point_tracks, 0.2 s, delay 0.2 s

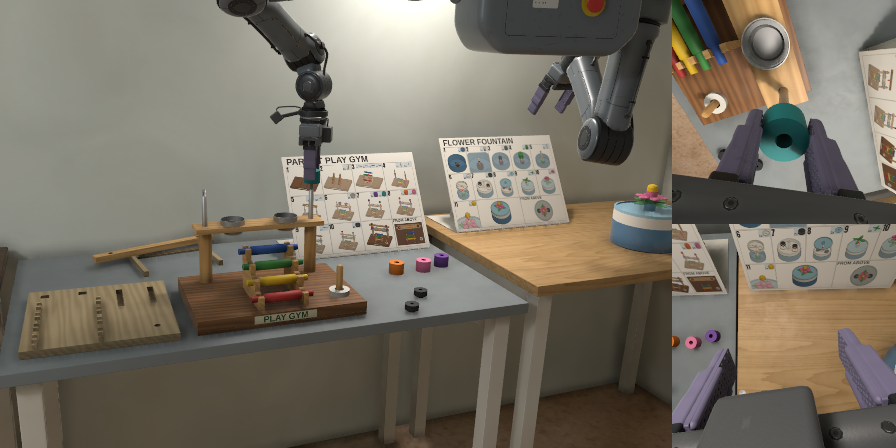R 570 -314 1812, -28 71 65, 86 -12 50, 94. L -59 -123 1621, -4 96 28, 15 -27 95, 38. Base. Camera 615, 3 -96 -28
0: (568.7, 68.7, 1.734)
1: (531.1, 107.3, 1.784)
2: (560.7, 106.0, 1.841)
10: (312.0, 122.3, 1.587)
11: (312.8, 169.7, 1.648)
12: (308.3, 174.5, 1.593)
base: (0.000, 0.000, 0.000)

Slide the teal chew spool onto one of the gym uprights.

10: (311.8, 132.4, 1.593)
11: (311.2, 180.8, 1.637)
12: (309.6, 182.7, 1.617)
